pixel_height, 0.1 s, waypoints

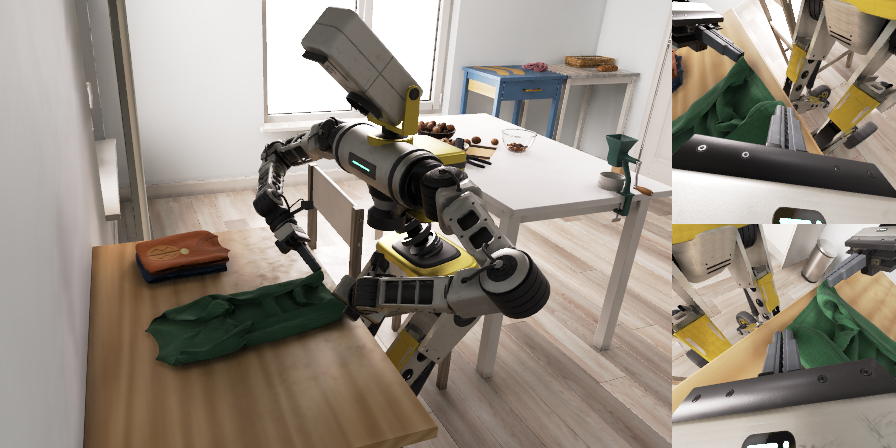R -30 675 1250, 61 59 -53, -25 -49 -83, 2. L 59 674 1089, -12 59 80, 84 49 -24, 2. Base. Camera 710, 1 41 91, 100 -3 0

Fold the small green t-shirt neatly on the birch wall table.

R314266036500500500501 L352302035500500500501 B500500500
